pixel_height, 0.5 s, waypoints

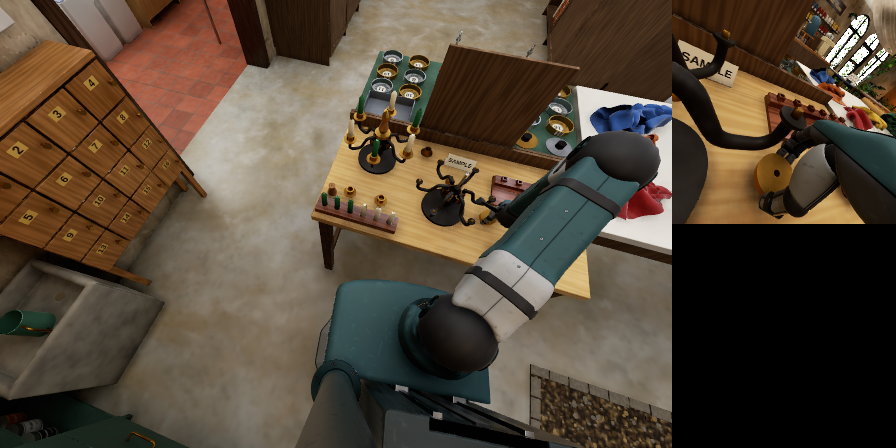R 566 855 440, -7 99 11, 81 -1 58, 50, tips 15 12 124, 24 77 125, 7 77 125. Base. Camera 886, 0 90 43, 100 0 0

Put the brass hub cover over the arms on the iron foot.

R493214192500497500485t501521497i499489498m500490497 B500500500
